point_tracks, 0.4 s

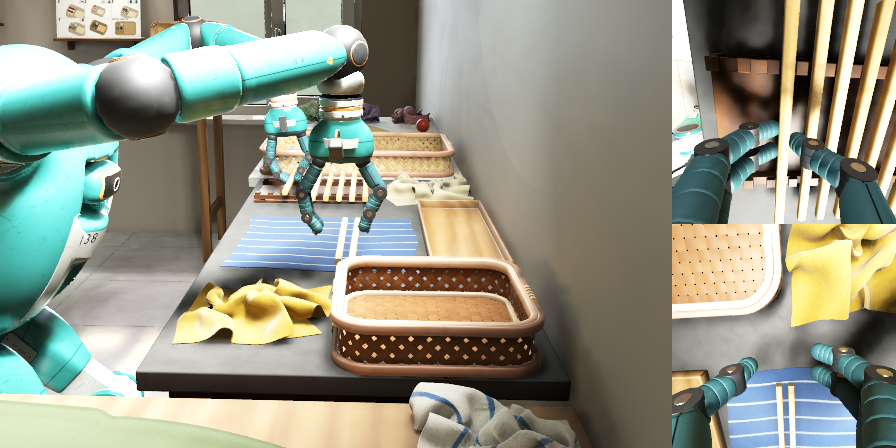R 7 -4 1088, 0 96 27, -100 -1 5, 49, tips 0 -34 146, 12 33 147, -12 33 147. L -95 -103 1634, 9 96 27, 99 -7 -7, 7, tips 0 12 145, 12 -12 147, -12 -12 146. Base. Camera 391, 0 -96 -27
0: (340.0, 136.4, 1.056)
1: (364.3, 220.8, 1.087)
2: (315.5, 220.1, 1.090)
3: (0.000, -0.034, 0.146)
4: (0.012, 0.033, 0.147)
5: (-0.012, 0.033, 0.147)
10: (284.1, 118.7, 1.601)
11: (296.6, 174.3, 1.633)
12: (283.9, 175.3, 1.635)
13: (0.000, 0.012, 0.145)
14: (0.012, -0.012, 0.147)
15: (-0.012, -0.012, 0.146)
base: (0.000, 0.000, 0.000)

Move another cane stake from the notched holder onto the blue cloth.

0: (340.1, 136.5, 1.056)
1: (364.6, 220.8, 1.087)
2: (315.3, 220.2, 1.090)
10: (290.1, 110.9, 1.553)
11: (301.1, 168.5, 1.585)
12: (291.6, 169.3, 1.586)
13: (0.000, 0.004, 0.142)
14: (0.012, -0.004, 0.144)
15: (-0.012, -0.007, 0.144)
